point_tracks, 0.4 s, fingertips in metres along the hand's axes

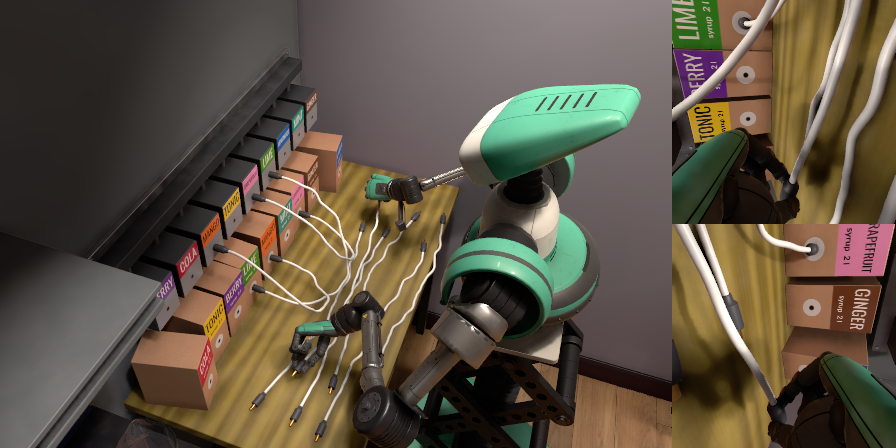R 138 -89 1866, 18 0 98, -98 -12 18, 3, tips 15 34 124, 18 60 126, 7 44 69, -10 41 61, -21 40 55. L -84 336 1441, -39 92 0, 84 36 -40, 3, tips 15 -34 124, 17 -60 126, 7 -44 68, -10 -40 61, -21 -40 54. Base. Camera 1264, 0 -73 -68
0: (375.1, 191.9, 1.748)
1: (383.3, 194.4, 1.863)
2: (376.1, 193.7, 1.868)
3 thumb: (0.015, 0.034, 0.124)
4 index: (0.018, 0.060, 0.126)
5 middle: (0.007, 0.044, 0.069)
6 ring: (-0.010, 0.041, 0.061)
7 little: (-0.021, 0.040, 0.055)
10: (319.2, 317.7, 1.442)
11: (303.4, 366.4, 1.437)
12: (295.5, 362.1, 1.446)
13 thumb: (0.015, -0.034, 0.124)
14 index: (0.017, -0.060, 0.126)
15 middle: (0.007, -0.044, 0.068)
16 ring: (-0.010, -0.040, 0.061)
17 little: (-0.021, -0.040, 0.054)
base: (0.000, 0.000, 0.000)

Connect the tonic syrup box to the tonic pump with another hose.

0: (357.6, 172.7, 1.675)
1: (365.5, 174.8, 1.792)
2: (358.8, 175.8, 1.795)
3 thumb: (0.018, 0.053, 0.117)
4 index: (0.019, 0.040, 0.117)
5 middle: (0.007, 0.044, 0.064)
6 ring: (-0.010, 0.042, 0.057)
7 little: (-0.021, 0.040, 0.052)
10: (315.2, 315.8, 1.403)
11: (299.2, 366.0, 1.396)
12: (292.3, 362.2, 1.405)
13 thumb: (0.017, -0.052, 0.118)
14 index: (0.019, -0.038, 0.118)
15 middle: (0.007, -0.044, 0.064)
16 ring: (-0.010, -0.041, 0.057)
17 little: (-0.021, -0.041, 0.052)
